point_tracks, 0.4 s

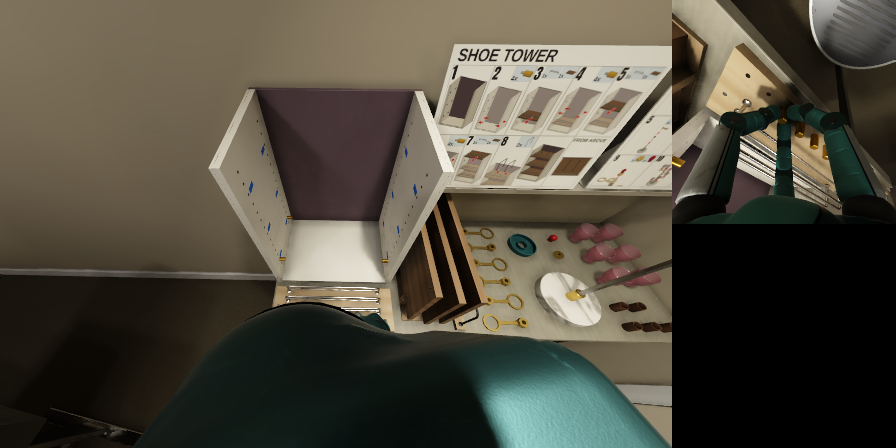R 96 310 689, 4 24 97, -97 25 -2, 10, tips 0 -13 153, 12 7 153, -11 7 153. Base. Head -23 56. Camera 771, 0 -56 -83
0: (370.6, 332.9, 0.573)
1: (370.9, 322.5, 0.689)
2: (361.5, 325.0, 0.689)
3: (0.000, -0.013, 0.153)
4: (0.012, 0.007, 0.153)
5: (-0.011, 0.007, 0.153)
base: (0.000, 0.000, 0.000)
head: (-0.402, 0.976)

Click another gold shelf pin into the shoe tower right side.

0: (370.6, 332.9, 0.573)
1: (369.3, 322.9, 0.690)
2: (363.0, 324.6, 0.689)
3: (0.000, -0.001, 0.146)
4: (-0.004, -0.003, 0.143)
5: (0.004, -0.003, 0.144)
